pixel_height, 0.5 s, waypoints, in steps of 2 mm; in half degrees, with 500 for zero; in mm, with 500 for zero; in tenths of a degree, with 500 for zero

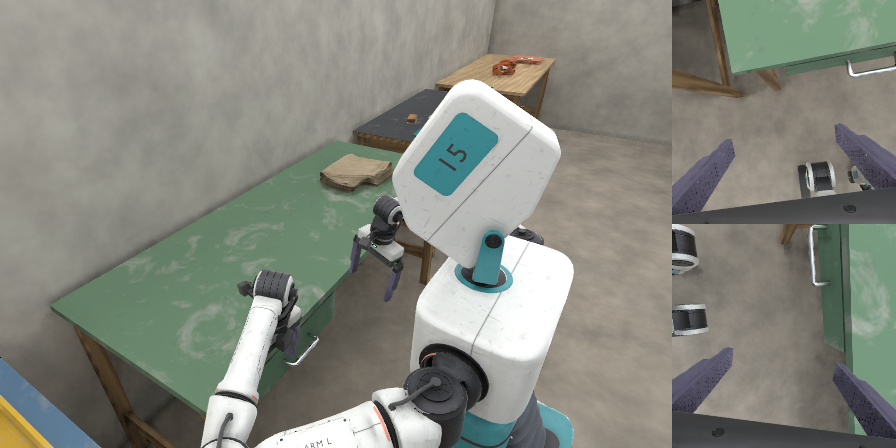R 83 769 925, -15 98 9, -67 -17 73, 128. L -160 740 595, -14 99 9, 56 1 83, 128. Base. Camera 1681, -1 52 85, 100 2 0

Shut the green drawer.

done
